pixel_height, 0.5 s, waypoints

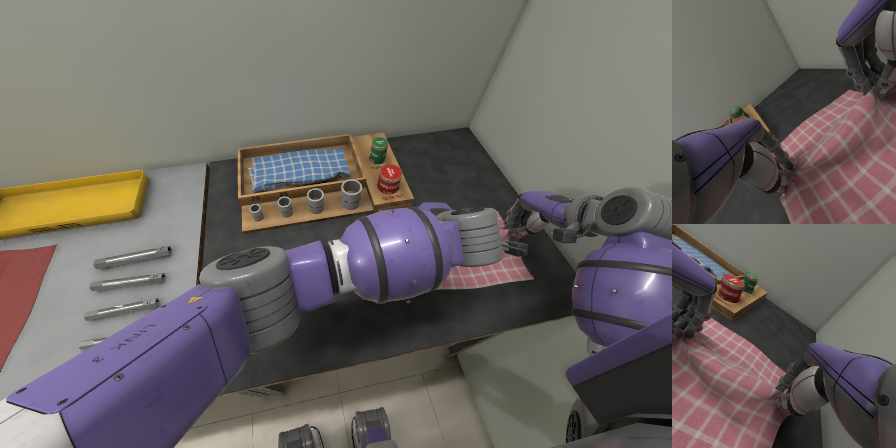R 380 494 315, 0 100 0, -11 0 99, 0, tips 15 44 123, 21 57 127, 3 56 126, -13 55 122. L 201 510 300, 0 100 2, -3 2 -100, 0, tips 16 -43 123, 22 -57 126, 3 -56 125, -13 -55 121. Base. Head -11 56. Camera 557, 0 83 56, 100 0 0

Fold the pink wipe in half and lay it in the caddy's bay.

R513230062t501503499i500497499m500499500 L431235062500500500500t501495498i499504499m500501500 B500500500
